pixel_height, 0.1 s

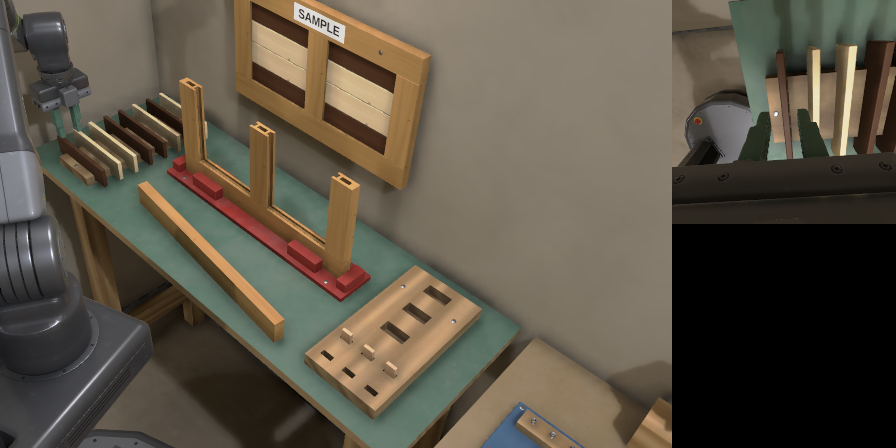R -517 871 1243, 1 100 0, 68 0 73, 28. Base. Camera 973, 5 66 75, 100 -8 0

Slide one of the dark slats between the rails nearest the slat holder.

R069134083501500500500 B500500500
